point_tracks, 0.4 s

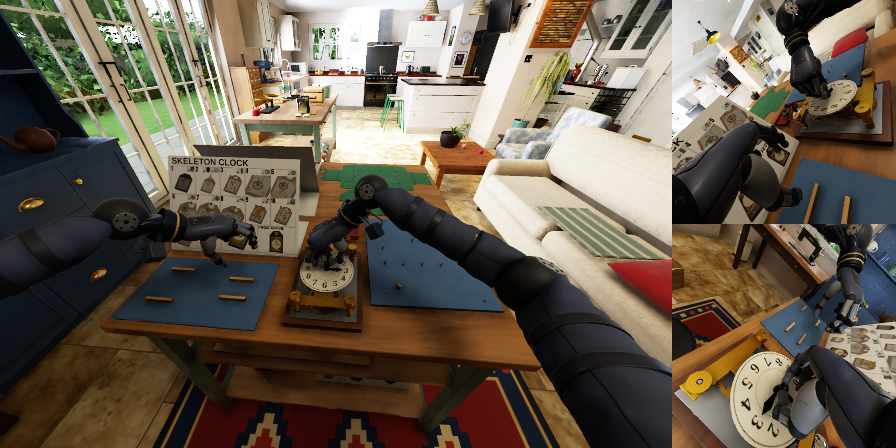R -25 106 568, 0 80 60, -99 8 -11, 3, tips 18 34 106, 18 58 108, 7 45 62, -10 43 55, -22 42 51. L -239 70 548, 20 68 71, -74 58 -34, 60, tips 15 -9 124, 24 -84 125, 6 -84 125, -10 -40 66, -22 -39 59. Base. Camera 512, 0 -80 -60
0: (323.6, 227.1, 0.497)
1: (329.6, 264.2, 0.569)
2: (320.6, 265.1, 0.567)
3: (0.018, 0.034, 0.106)
4: (0.018, 0.058, 0.108)
5: (0.007, 0.045, 0.062)
6: (-0.010, 0.043, 0.055)
7: (-0.022, 0.042, 0.051)
10: (207.7, 217.6, 0.463)
11: (222.4, 262.0, 0.534)
12: (251.5, 241.7, 0.562)
13: (0.015, -0.009, 0.124)
14: (0.024, -0.084, 0.125)
15: (0.006, -0.084, 0.125)
16: (-0.010, -0.040, 0.066)
17: (-0.022, -0.039, 0.059)
base: (0.000, 0.000, 0.000)

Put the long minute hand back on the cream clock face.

0: (323.7, 229.0, 0.500)
1: (329.1, 265.5, 0.573)
2: (321.3, 266.6, 0.570)
3: (0.018, 0.039, 0.104)
4: (0.019, 0.050, 0.104)
6: (-0.010, 0.044, 0.055)
7: (-0.021, 0.041, 0.051)
10: (207.8, 217.6, 0.463)
11: (222.4, 262.0, 0.534)
12: (251.5, 241.7, 0.561)
14: (0.024, -0.085, 0.125)
15: (0.006, -0.085, 0.125)
16: (-0.010, -0.041, 0.065)
17: (-0.021, -0.039, 0.060)
